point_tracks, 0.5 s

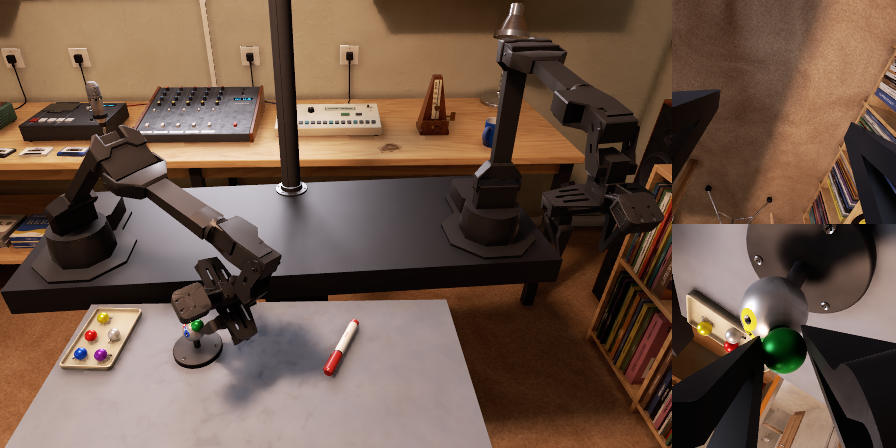R -241 176 834, -64 57 52, 52 82 -26, 21. L 395 39 760, 7 84 54, 99 -10 3, 66. Camera 682, -1 -84 -54
0: (234.3, 289.4, 0.772)
1: (193.0, 313.1, 0.839)
2: (203.3, 333.3, 0.829)
10: (598.5, 181.1, 0.695)
11: (607.5, 244.7, 0.761)
12: (555.0, 250.2, 0.759)

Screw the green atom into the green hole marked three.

0: (234.2, 289.4, 0.772)
1: (202.6, 315.8, 0.849)
2: (193.5, 330.4, 0.819)
10: (598.6, 181.3, 0.695)
11: (607.6, 244.8, 0.761)
12: (555.0, 250.4, 0.759)
